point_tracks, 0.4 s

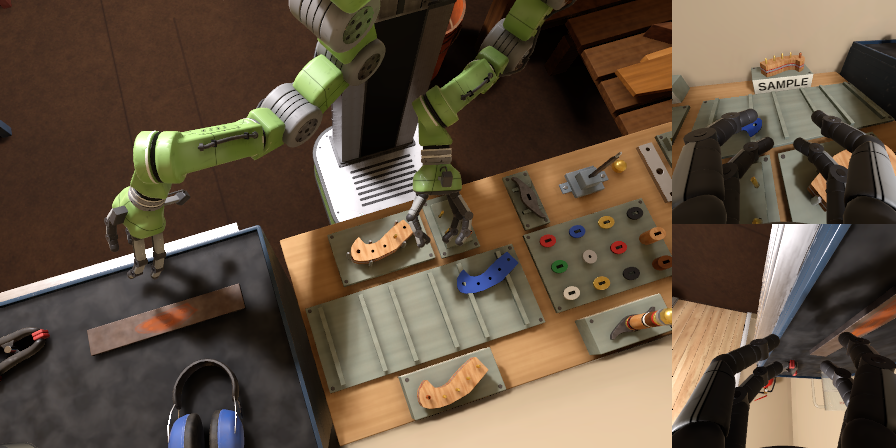R -391 43 945, -48 58 65, 61 76 -23, 65, tips 18 -12 146, 18 69 147, -18 52 147, -18 -9 146. L 206 29 1015, 5 99 13, -100 5 0, 60, tips 18 38 147, 18 -38 147, -18 -20 147, -18 20 147. Base. Camera 1082, -1 -29 -96
0: (141.2, 207.5, 0.867)
1: (114.7, 228.7, 0.955)
2: (138.0, 263.9, 0.935)
3: (0.018, -0.012, 0.146)
4: (0.018, 0.069, 0.147)
5: (-0.018, 0.052, 0.147)
6: (-0.018, -0.009, 0.146)
10: (435.8, 177.5, 0.999)
11: (417.5, 238.3, 1.015)
12: (457.1, 236.2, 1.015)
13: (0.018, 0.038, 0.147)
14: (0.018, -0.038, 0.147)
15: (-0.018, -0.020, 0.147)
16: (-0.018, 0.020, 0.147)
base: (0.000, 0.000, 0.000)

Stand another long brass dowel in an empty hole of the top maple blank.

0: (141.4, 207.0, 0.867)
1: (114.9, 228.3, 0.955)
2: (138.1, 263.4, 0.936)
3: (0.017, -0.012, 0.147)
4: (0.018, 0.070, 0.147)
5: (-0.018, 0.053, 0.147)
10: (447.3, 153.3, 1.019)
11: (426.1, 210.7, 1.058)
12: (463.9, 209.4, 1.058)
14: (0.018, -0.037, 0.147)
